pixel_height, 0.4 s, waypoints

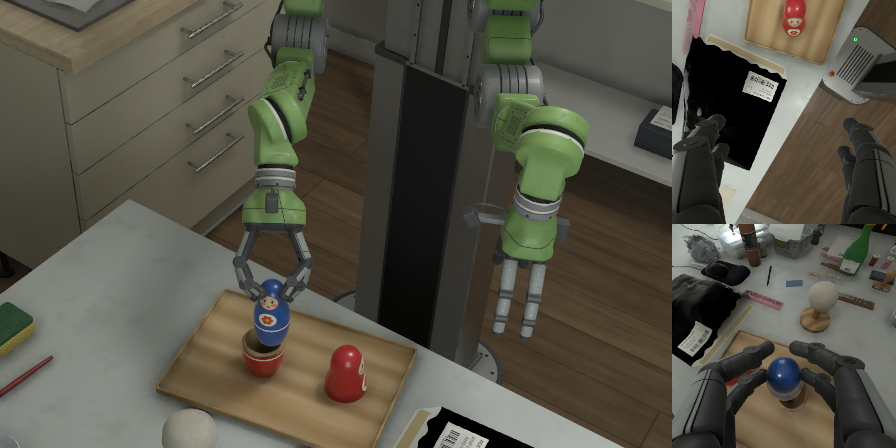R -42 1054 1080, 1 70 -72, -100 0 -1, 15, tips 18 -17 144, 18 14 143, -18 25 146, -18 -26 146. L 291 989 1029, -5 100 -3, 12 4 99, 126, tips 18 74 147, 18 -74 147, -18 -74 147, -18 74 147. Base. Camera 1247, 3 65 76, 100 -5 0

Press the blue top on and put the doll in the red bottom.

R262294170500500500499t500500500i500499500m500487497r500512497 L510291259 B500500500
